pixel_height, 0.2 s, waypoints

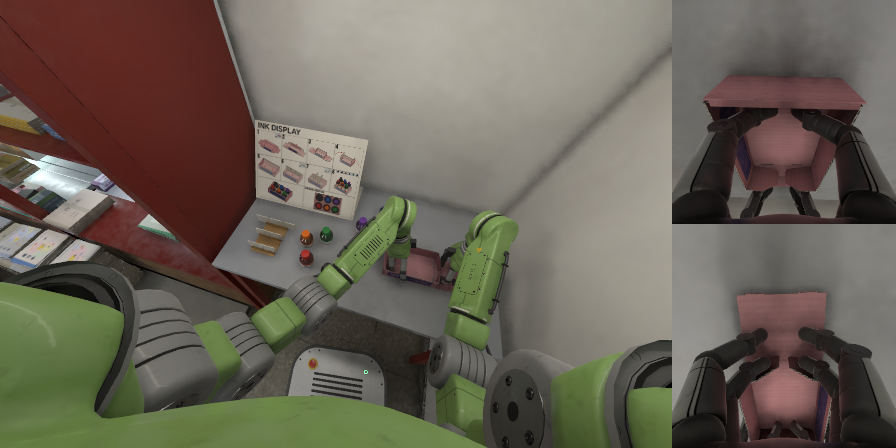R 365 690 284, 0 100 0, -28 0 -96, 32, tips 18 -25 147, 18 23 147, -18 24 147, -18 -24 146. L 215 698 328, 23 97 -7, 27 0 96, 13, tips 18 14 147, 18 -14 147, -18 -64 147, -18 63 147. Base. Camera 720, 0 82 57, 100 0 0

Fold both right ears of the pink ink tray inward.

R441270030499499500499t500501500i500501500m500501500r500499501 L398261016500499500505t500502501i500497502m500500500r500500500 B500500500
